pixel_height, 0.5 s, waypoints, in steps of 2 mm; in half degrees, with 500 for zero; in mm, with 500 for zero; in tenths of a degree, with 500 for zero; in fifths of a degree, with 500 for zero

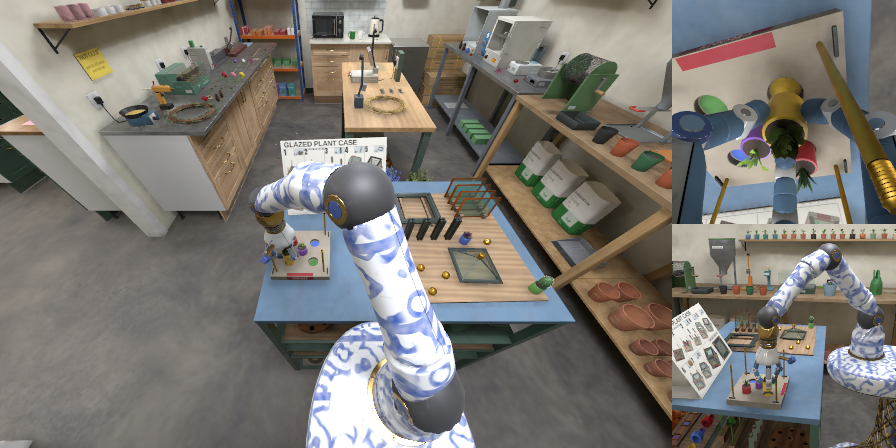R -163 631 423, 6 100 6, -71 0 70, 29, tips 0 -21 146, 20 12 146, -19 13 146. Base. Head 0 49. Camera 1605, 0 75 66, 100 0 0

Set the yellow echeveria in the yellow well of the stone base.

R287253485500500500485t500506497i493497497m509495496 B500500500 E499500
